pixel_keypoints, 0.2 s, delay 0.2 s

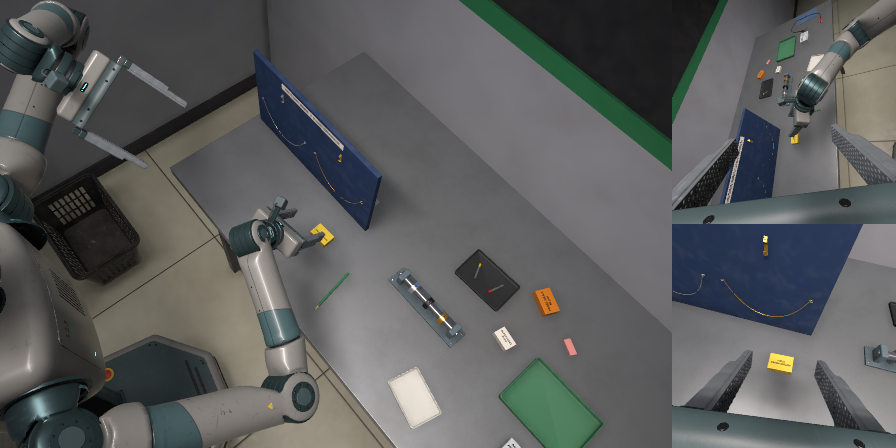R -77 2 1352, 41 -11 90, 74 63 -26, 86. L -336 -176 1007, 70 44 56, -55 84 3, 128. Base. Camera 2244, 6 -45 -89

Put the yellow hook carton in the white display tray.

R453513574464487567489526566 L265308500304410500345313500
